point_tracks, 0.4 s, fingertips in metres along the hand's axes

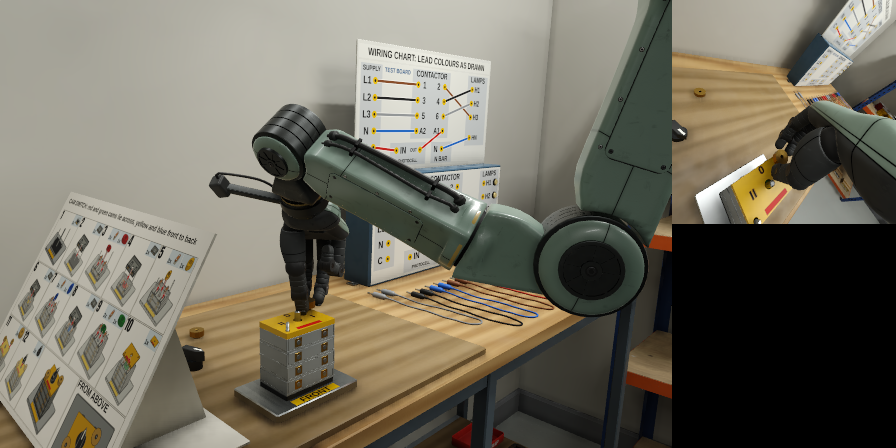R -43 107 802, -2 98 19, 27 -18 95, 24, tips 18 34 149, 31 78 150, 8 77 150, -13 51 68. Base. Camera 399, 2 -98 -19
0: (306.3, 215.5, 0.779)
1: (300.8, 300.8, 0.781)
2: (310.3, 291.6, 0.822)
3 thumb: (0.018, 0.034, 0.149)
4 index: (0.031, 0.078, 0.150)
5 middle: (0.008, 0.077, 0.150)
6 ring: (-0.013, 0.051, 0.068)
base: (0.000, 0.000, 0.000)

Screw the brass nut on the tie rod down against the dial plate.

0: (306.2, 216.2, 0.779)
1: (305.7, 301.8, 0.781)
2: (305.3, 291.9, 0.824)
3 thumb: (0.019, 0.034, 0.149)
5 middle: (0.008, 0.079, 0.150)
6 ring: (-0.013, 0.049, 0.074)
